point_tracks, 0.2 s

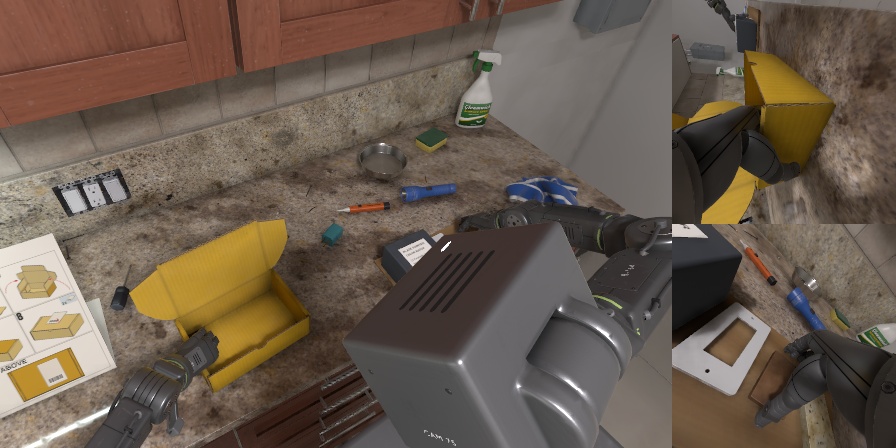R 353 47 1132, -4 69 73, -44 -66 60, 81, tips 13 -10 103, 17 88 105, 3 89 105, -11 90 102, -24 86 87. L -282 264 877, -44 15 89, -79 42 -46, 28, tips 12 -18 104, 18 -60 105, 3 -59 105, -11 -60 102, -23 -61 92. Base. Camera 868, 4 -69 -73
0: (484.1, 208.4, 1.045)
1: (483.2, 254.9, 1.101)
2: (458.8, 228.2, 1.162)
3: (0.013, -0.010, 0.103)
4: (0.017, 0.088, 0.105)
5: (0.003, 0.089, 0.105)
6: (-0.011, 0.090, 0.102)
7: (-0.024, 0.086, 0.087)
10: (205.3, 361.6, 0.771)
11: (183.8, 360.7, 0.866)
12: (206.2, 347.3, 0.888)
13: (0.012, -0.018, 0.104)
14: (0.018, -0.060, 0.105)
15: (0.003, -0.059, 0.105)
16: (-0.011, -0.060, 0.102)
17: (-0.023, -0.061, 0.092)
base: (0.000, 0.000, 0.000)

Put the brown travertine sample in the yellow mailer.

0: (483.0, 211.0, 1.051)
1: (482.2, 257.1, 1.108)
2: (458.0, 230.5, 1.169)
3: (0.013, -0.010, 0.104)
4: (0.018, 0.089, 0.105)
6: (-0.011, 0.089, 0.102)
7: (-0.024, 0.088, 0.086)
10: (205.2, 361.8, 0.770)
11: (183.7, 360.9, 0.866)
12: (206.3, 347.4, 0.888)
14: (0.019, -0.059, 0.105)
15: (0.003, -0.060, 0.105)
16: (-0.011, -0.059, 0.102)
